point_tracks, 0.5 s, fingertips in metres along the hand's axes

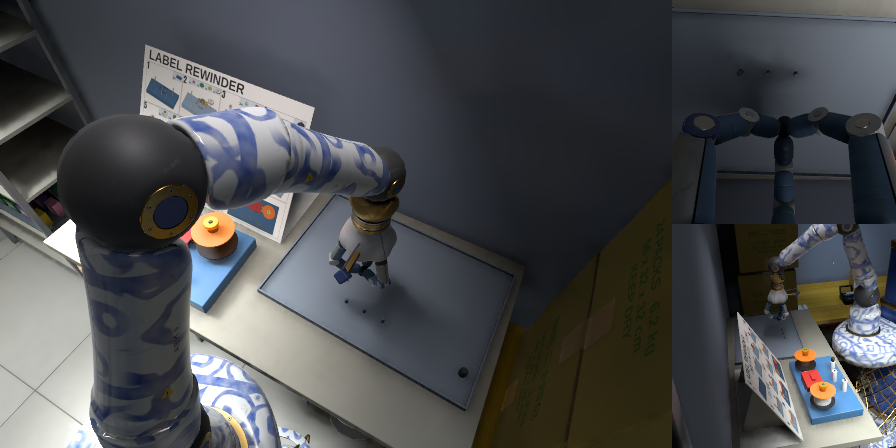R 49 84 755, -3 60 80, -53 -69 50, 9, tips 0 -13 132, 11 6 132, -11 6 132. Camera 756, 4 -61 -79
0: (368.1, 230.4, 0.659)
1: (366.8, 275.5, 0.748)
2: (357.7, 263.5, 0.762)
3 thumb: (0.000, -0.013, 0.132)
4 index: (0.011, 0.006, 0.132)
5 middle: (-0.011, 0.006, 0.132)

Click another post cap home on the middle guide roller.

0: (290.3, 209.8, 0.653)
1: (296.3, 256.1, 0.743)
2: (290.9, 248.1, 0.753)
3 thumb: (0.000, -0.007, 0.128)
4 index: (0.002, 0.001, 0.125)
5 middle: (-0.002, 0.001, 0.125)
